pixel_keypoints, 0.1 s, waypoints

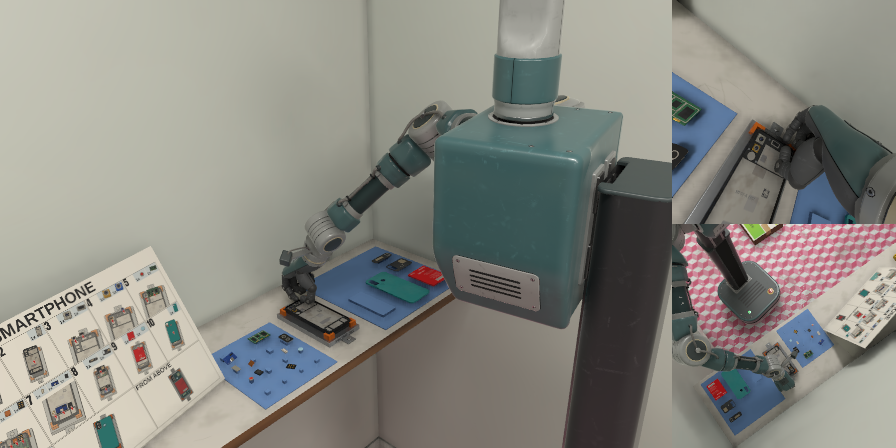R -81 188 1446, 13 93 33, -69 -15 70, 2, tips 17 36 101, 18 61 108, 6 43 74, -10 40 66, -22 39 59. Base. Camera 1630, -5 -91 -41

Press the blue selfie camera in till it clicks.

R458555503470626502462622505t502497506i500499500m500500500r500500500l501500499 B500500500
